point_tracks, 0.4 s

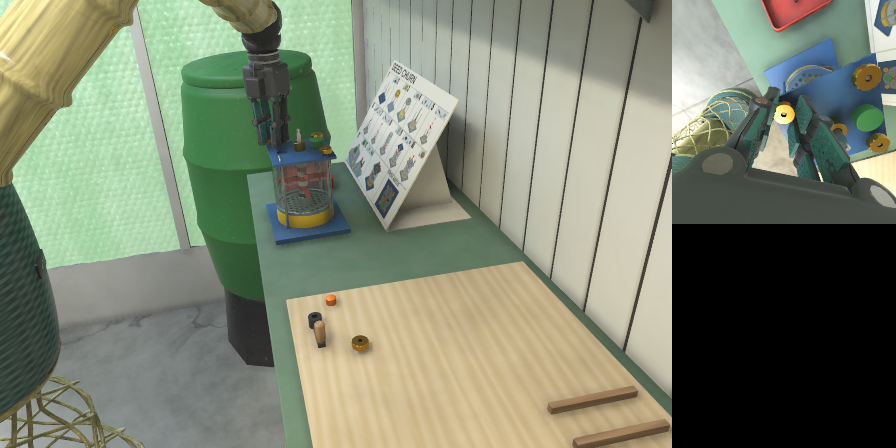R -134 -190 1139, 6 88 48, 87 19 -45, 22. Base. Camera 555, -6 -88 -47
0: (265.4, 77.0, 1.081)
1: (264.1, 132.7, 1.148)
2: (280.4, 134.9, 1.129)
base: (0.000, 0.000, 0.000)

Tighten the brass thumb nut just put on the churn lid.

0: (264.9, 77.1, 1.081)
1: (271.4, 131.3, 1.154)
2: (272.3, 136.5, 1.124)
